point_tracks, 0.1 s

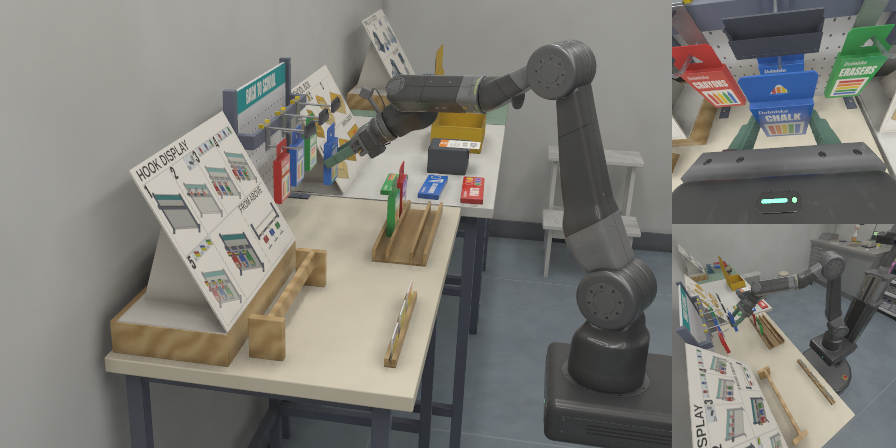R -5 -151 1918, -81 46 36, 21 -34 92, 69. Base. Camera 1508, 1 -94 -35
0: (376.7, 130.6, 1.875)
1: (328.7, 162.2, 1.877)
2: (337.0, 151.7, 1.959)
base: (0.000, 0.000, 0.000)

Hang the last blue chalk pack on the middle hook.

0: (376.0, 130.6, 1.876)
1: (328.2, 161.7, 1.881)
2: (336.0, 151.9, 1.956)
